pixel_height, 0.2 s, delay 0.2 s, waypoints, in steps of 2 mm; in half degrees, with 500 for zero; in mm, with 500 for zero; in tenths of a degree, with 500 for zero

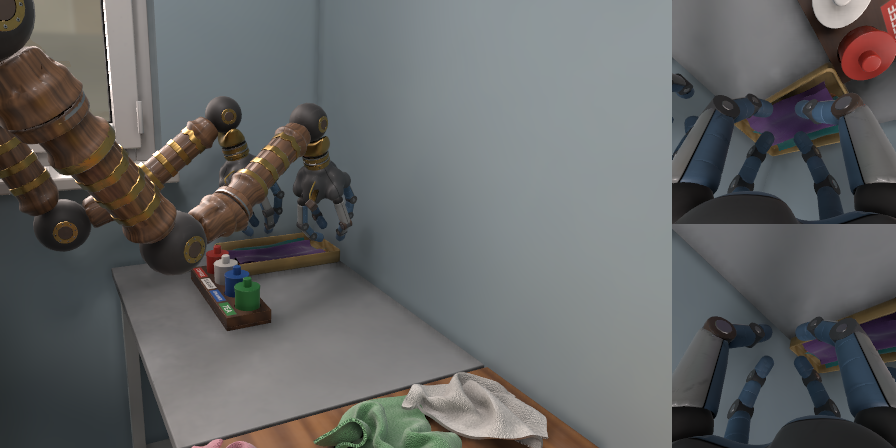R 2 421 1324, 19 93 32, -59 -15 79, 50, tips 0 -35 179, 35 0 179, 0 35 179, -34 0 179. L -172 427 1363, 27 95 15, -78 31 -55, 48, tips 0 34 179, 33 0 179, 0 -34 179, -34 0 179. Base. Camera 1341, 1 30 96, 100 -3 0

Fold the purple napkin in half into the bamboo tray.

R339235462489528500519t500491500i510500500m500510500r490500500 L271224459496527500519t500509500i510500500m500490500r490500500 B500500500
